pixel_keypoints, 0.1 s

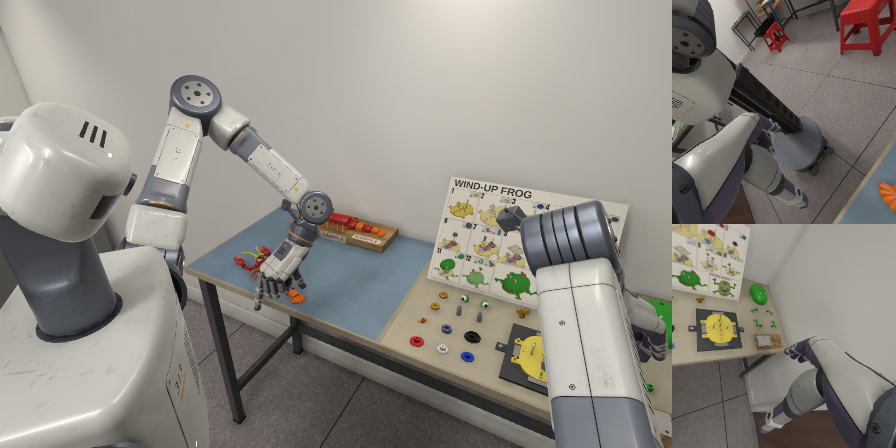R 327 165 503, 3 88 48, 96 -17 24, 96, tips 15 -12 123, 21 106 124, 4 106 125, -13 107 122, -28 104 102. L -126 162 883, 4 87 48, 79 -32 52, 72, tips 15 12 123, 15 -106 124, 6 -44 74, -10 -40 66, -21 -39 60. Base. Camera 685, -3 -88 -48

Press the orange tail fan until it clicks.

R777576500 L436539485458595483425619486t500500500i500500500m500500499r500500499l500500500 B500500500
